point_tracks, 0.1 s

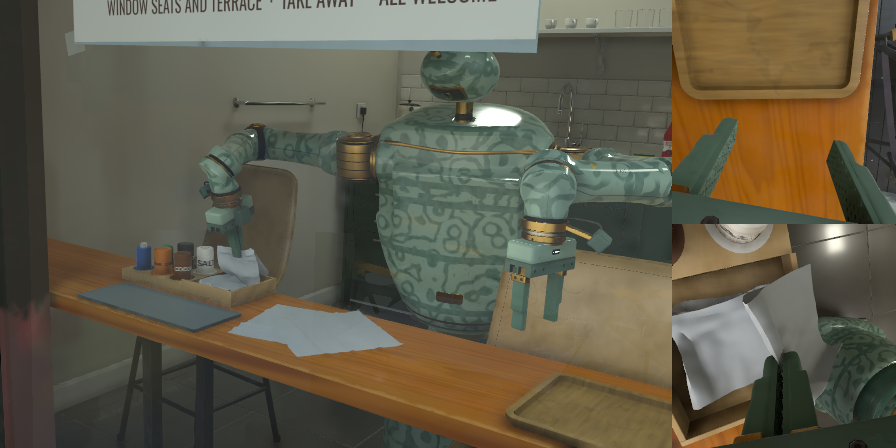R -224 62 1646, 13 90 42, 54 -42 73, 2. L 303 141 1091, -5 98 19, -78 8 -62, 70. Base. Camera 474, 4 -98 -19
0: (227.4, 202.4, 1.596)
1: (234.3, 252.2, 1.638)
2: (240.4, 247.9, 1.654)
10: (542.0, 238.7, 1.069)
11: (515.8, 320.8, 1.063)
12: (551.7, 311.2, 1.119)
base: (0.000, 0.000, 0.000)

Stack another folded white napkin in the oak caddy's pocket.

0: (222.4, 208.2, 1.584)
1: (230.4, 257.6, 1.629)
2: (236.0, 253.4, 1.644)
10: (542.2, 238.9, 1.069)
11: (515.9, 320.9, 1.063)
12: (551.9, 311.4, 1.119)
